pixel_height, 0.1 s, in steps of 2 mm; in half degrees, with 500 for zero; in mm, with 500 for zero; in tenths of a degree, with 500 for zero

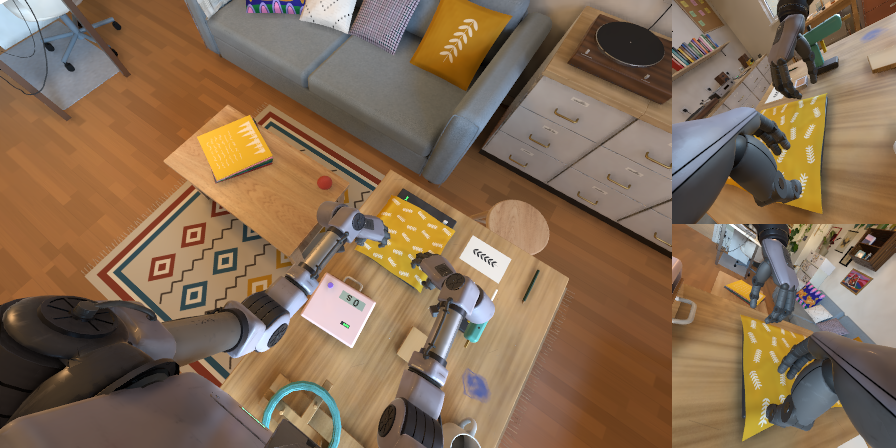R 265 866 168, -7 100 7, -35 -9 93, 44, tips 15 17 124, 23 76 126, 5 77 125, -13 77 122, -34 77 109. L 115 867 269, 9 100 -3, -100 9 -1, 44, tips 15 -18 124, 23 -76 126, 5 -77 125, -13 -77 122, -35 -78 109. Base. Camera 1699, 0 93 36, 100 0 0

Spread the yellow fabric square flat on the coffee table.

R417274407493500497499t500500500i500500500r500500500l500501500 L369243407500501508499t500500500i500500500m500500500r500500500l500500500
